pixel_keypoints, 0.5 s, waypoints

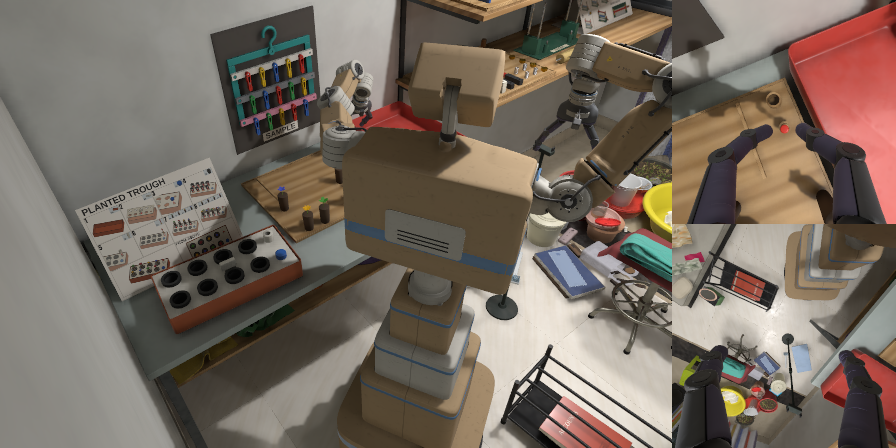R 608 -191 1301, 5 75 66, -90 -26 36, 126, tips 0 -74 146, 0 74 147. L 79 -389 1923, -6 40 92, 97 -20 16, 26, tips 0 22 146, 0 -21 146. Base. Camera 1127, -5 -75 -66

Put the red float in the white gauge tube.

R739330500757399500698383500 L522332510524359509516361510t500497500i500503500 B500500500
